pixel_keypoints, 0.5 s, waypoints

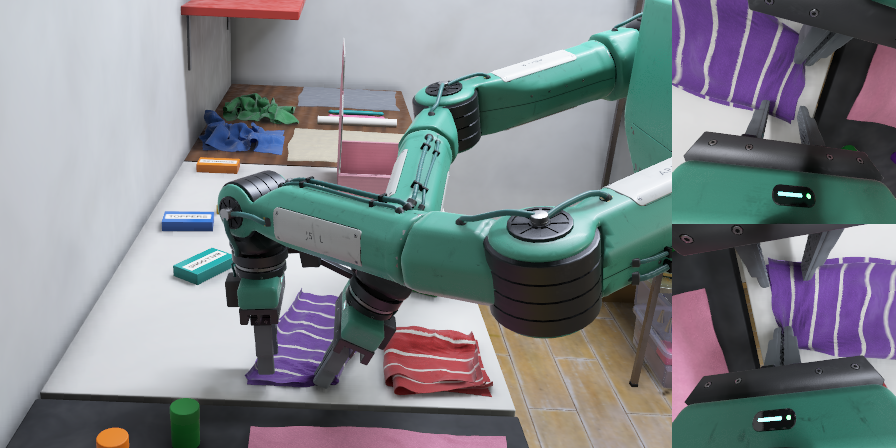R -15 195 988, -45 80 40, 3 -43 90, 3. L -89 171 995, 4 94 34, -2 34 -94, 40. Base. Camera 570, 4 -93 -38

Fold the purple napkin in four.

R529621502487732503488720499 L425582505429724506435689506 B500500500
